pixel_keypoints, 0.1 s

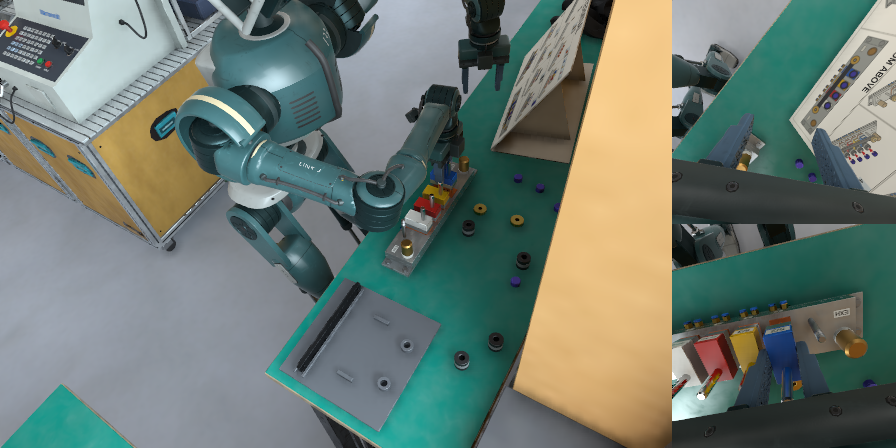R 251 -119 1181, 17 62 76, 54 -71 46, 27. L 356 -338 1234, 17 62 76, 98 -5 -18, 64. Base. Camera 961, -17 -62 -76

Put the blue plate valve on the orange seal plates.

R605365499602432501610415498 L646228500 B500500500
